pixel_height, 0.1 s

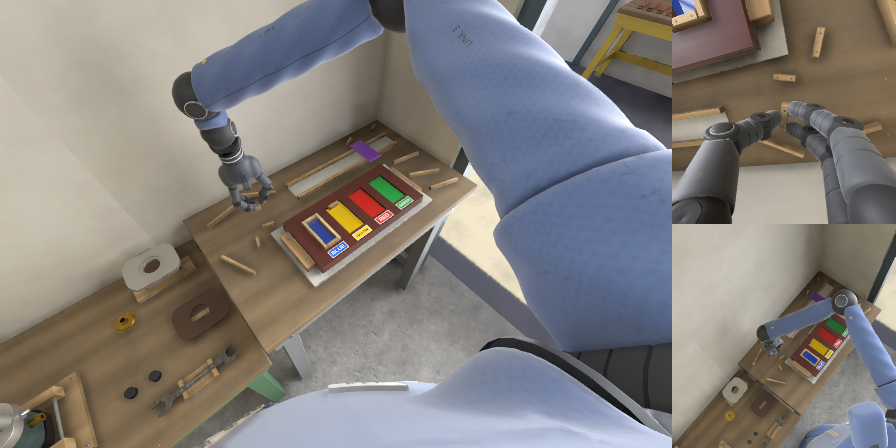R -243 665 582, 11 99 6, -91 12 -40, 5, tips 0 -14 176, 15 14 178, -15 14 178. Base. Head -13 53. Camera 744, 0 80 60, 100 0 0

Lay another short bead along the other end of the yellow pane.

R268199096500521500495t500508496i500493498m500493497 B500500500 E500499
